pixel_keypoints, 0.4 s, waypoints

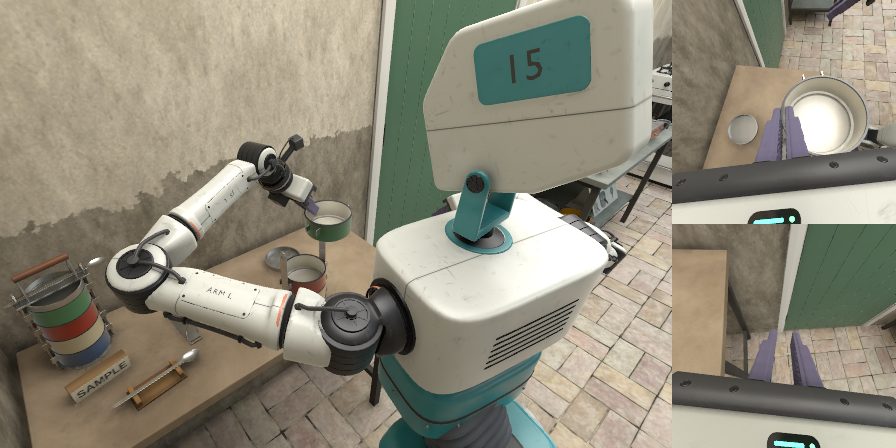R 338 -31 1247, -32 27 91, 89 -24 38, 22. L -62 -40 969, 35 33 87, 82 33 -46, 6. Base. Camera 831, 2 -82 -57

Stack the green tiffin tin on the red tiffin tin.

R624467500 L425452514456486505451482503 B500500500
